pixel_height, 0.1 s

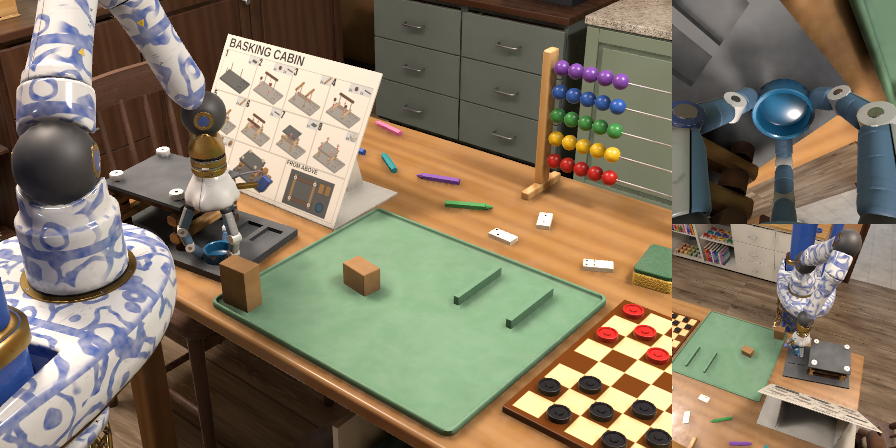R -239 805 1388, -1 100 -1, -34 -2 -94, 51, tips 0 -34 146, 29 17 146, -28 16 146. Base. Camera 840, -2 48 88, 100 4 0

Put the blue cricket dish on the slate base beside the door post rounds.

R217247035500500500485t500503499i495498499m504498499 B500500500
